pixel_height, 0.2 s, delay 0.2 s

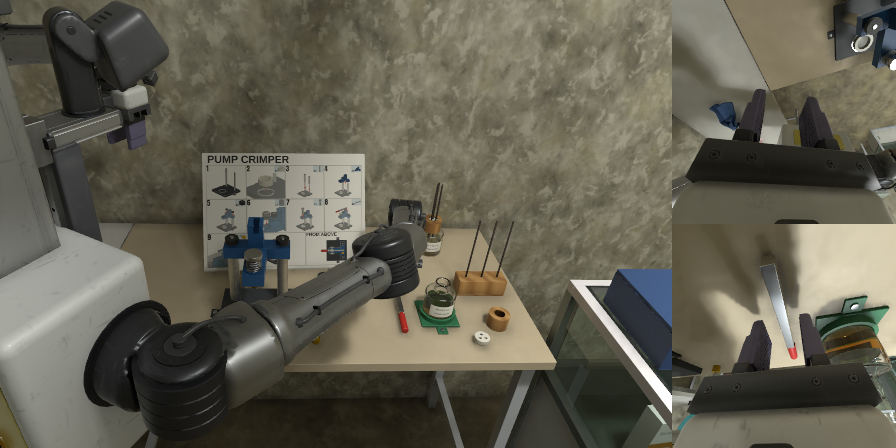R 193 720 917, 1 98 -21, 100 0 5, 36. L -387 364 877, 0 100 0, 90 0 -44, 42. Base. Camera 763, 3 52 85, 100 -6 0

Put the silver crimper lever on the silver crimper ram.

R396289018500500500500 L126137399 B500500500
